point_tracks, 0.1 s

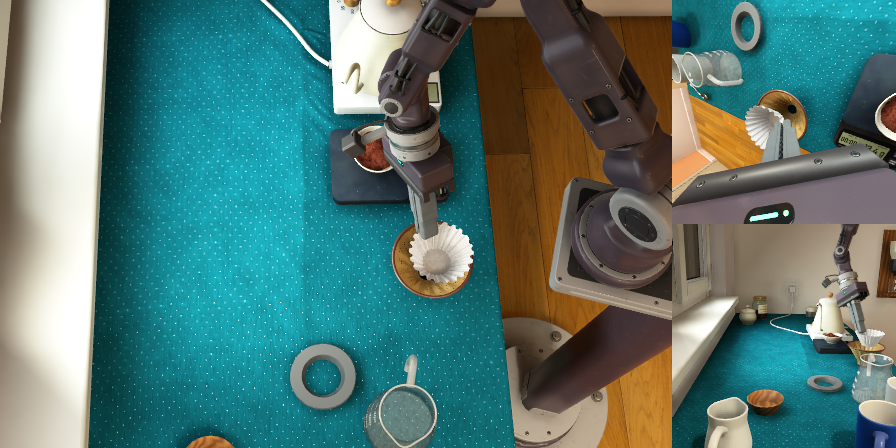R 126 3 1334, 16 72 67, -42 -57 71, 2. Camera 2105, 5 -35 -94
0: (416.3, 159.3, 1.253)
1: (429.5, 229.9, 1.326)
2: (421.7, 220.8, 1.342)

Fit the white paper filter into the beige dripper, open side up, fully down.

0: (413.8, 166.1, 1.269)
1: (427.2, 235.9, 1.341)
2: (418.8, 225.9, 1.359)
